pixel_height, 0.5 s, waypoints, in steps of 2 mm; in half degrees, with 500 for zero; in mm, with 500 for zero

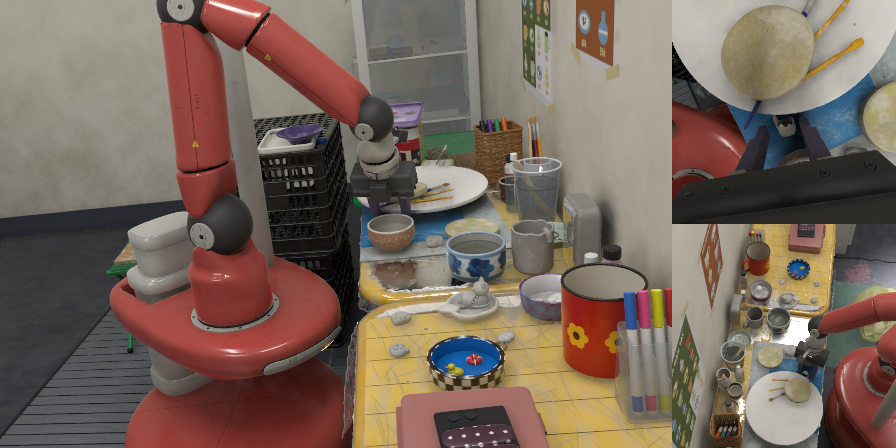R 48 481 1204, 10 95 31, 95 0 -30, 43. Camera 1010, -5 37 93, 99 12 0

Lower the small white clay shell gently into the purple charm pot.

R392221262500500500497
